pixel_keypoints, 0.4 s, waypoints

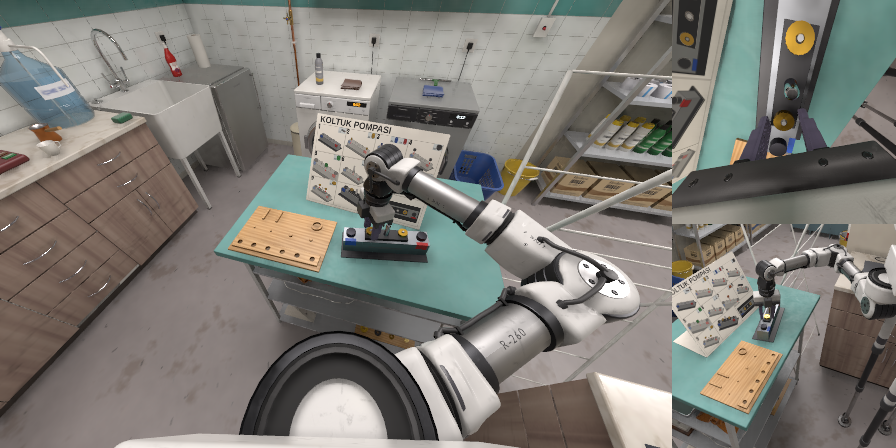R 102 17 649, 0 66 75, 32 71 -63, 39. Camera 1461, 0 -66 -75

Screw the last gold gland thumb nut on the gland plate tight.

R544427393533471411542494406
